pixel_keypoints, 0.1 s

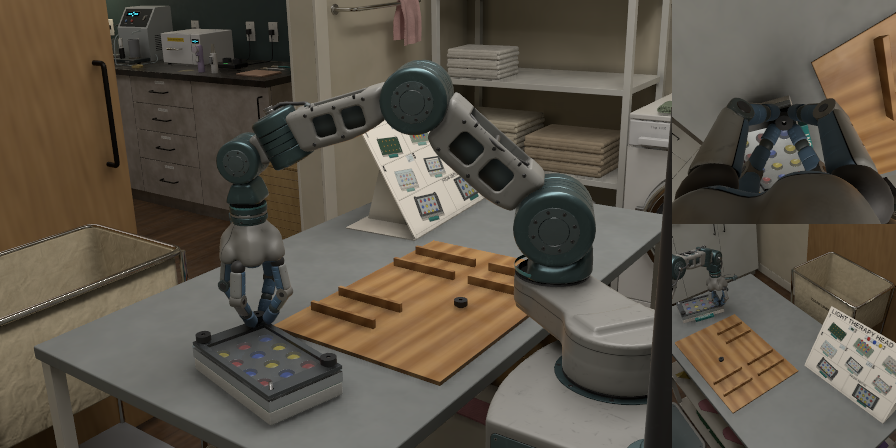R -130 145 1348, 5 95 32, 91 9 -41, 23, tips 0 -21 158, 20 0 158, 0 21 158, -20 0 158. Base. Camera 634, -5 -95 -32

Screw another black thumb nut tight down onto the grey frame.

R415527500413627498429630502t500507497i492500496m500491495r509500495 B500500500
